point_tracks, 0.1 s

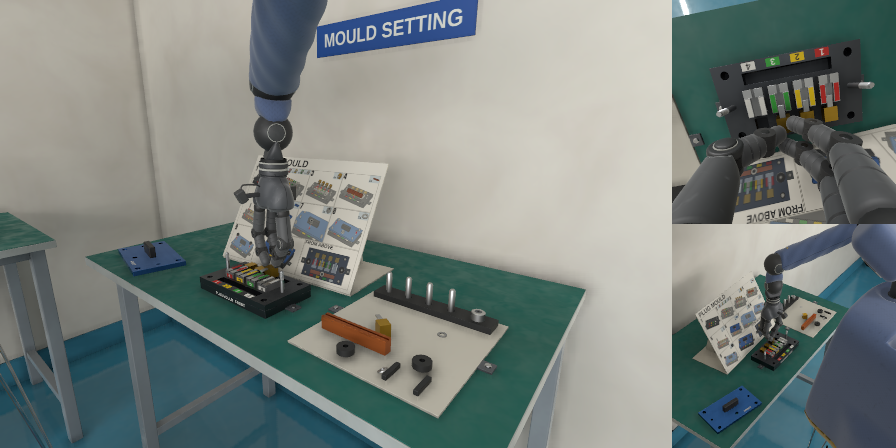R -133 71 836, -3 97 26, -59 -23 78, 0, tips 0 -8 176, 15 12 179, -15 4 176. Base. Camera 1136, -1 -97 -26
0: (273.0, 201.7, 0.805)
1: (275.6, 257.4, 0.829)
2: (271.4, 254.7, 0.844)
3: (0.000, -0.008, 0.176)
4: (0.015, 0.012, 0.179)
5: (-0.015, 0.004, 0.176)
base: (0.000, 0.000, 0.000)

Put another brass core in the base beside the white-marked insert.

0: (273.0, 204.2, 0.807)
1: (275.7, 259.7, 0.830)
2: (271.5, 257.0, 0.846)
3: (0.000, 0.003, 0.170)
4: (0.015, -0.001, 0.173)
5: (-0.015, -0.001, 0.173)
